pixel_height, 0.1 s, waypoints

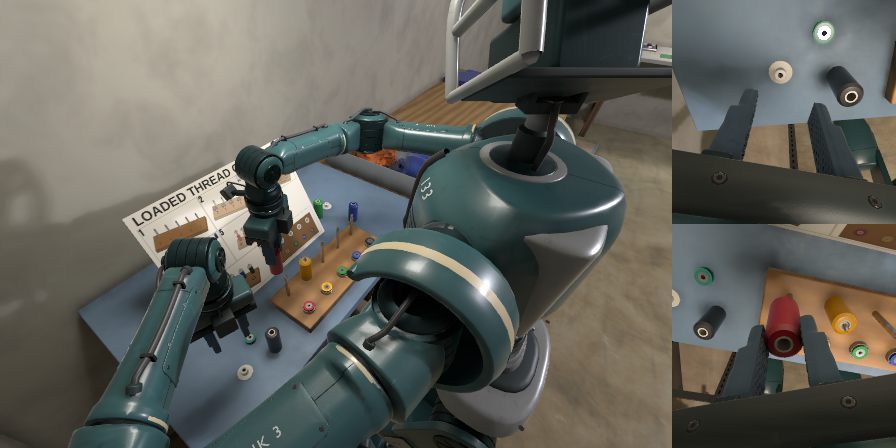R -129 488 451, -1 100 -1, 21 2 98, 27. L -187 528 283, 0 100 0, 82 0 58, 43. Base. Camera 656, 0 67 74, 100 0 0

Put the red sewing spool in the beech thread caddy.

R274252167500498500490 L230336127500500500500 B500500500
